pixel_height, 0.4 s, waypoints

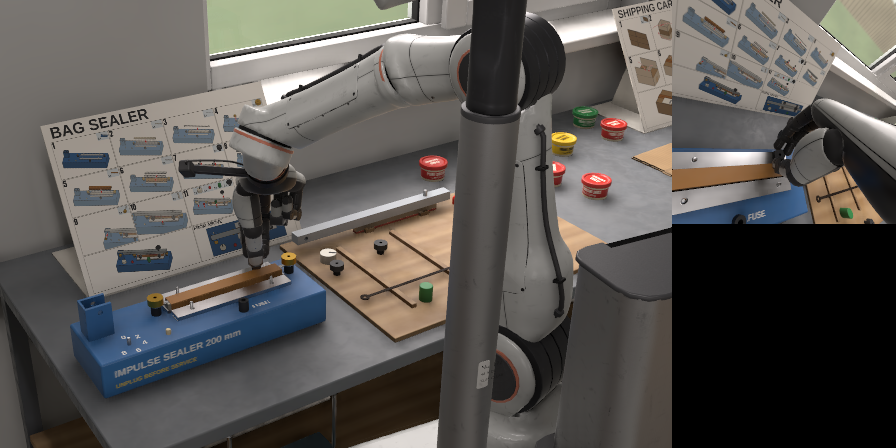R -123 783 1386, -1 100 -1, -6 1 100, 13, tips 21 50 176, 34 84 178, 9 84 177, -14 61 79, -31 59 72. Base. Camera 887, 0 47 88, 100 -1 0

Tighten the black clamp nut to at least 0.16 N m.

R253252102500586499487t504513496i498492497m500495498r500500500l501500500 B500500500
